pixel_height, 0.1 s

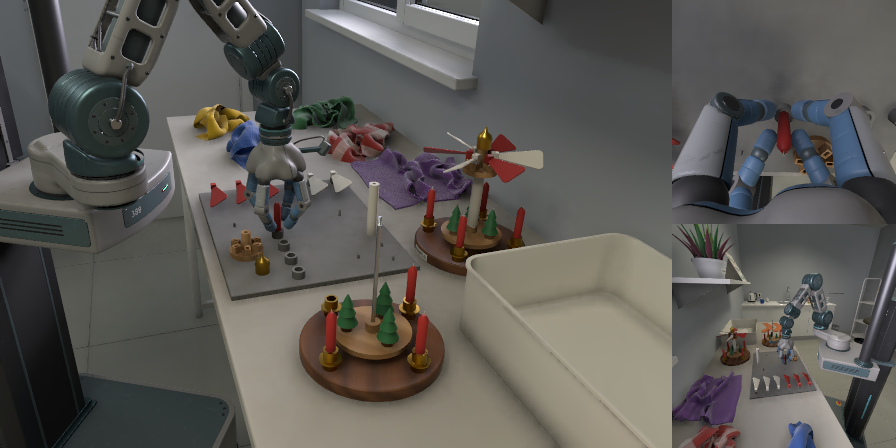R -102 512 1027, 0 100 0, -41 0 -91, 31, tips 0 -25 158, 24 0 157, 0 25 158, -25 0 157. Base. Camera 563, 1 45 89, 100 -3 0

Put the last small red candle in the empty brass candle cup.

R277217050500500500489t500506500i495500500m500495500r505500500 B500500500
